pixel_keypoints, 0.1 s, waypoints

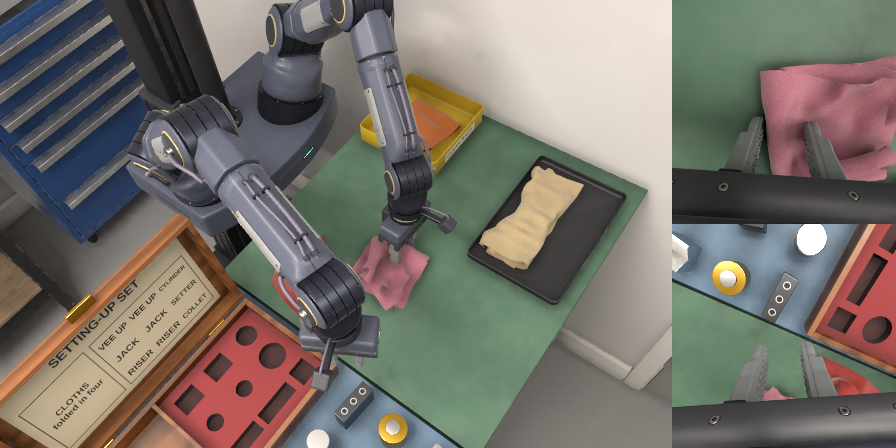R 16 212 954, 10 55 83, -98 -7 17, 30. L 137 54 1244, 4 62 78, -63 62 -47, 38. Camera 1091, -10 -55 -83

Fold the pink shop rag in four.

R502651500 L568483502557552501575523503
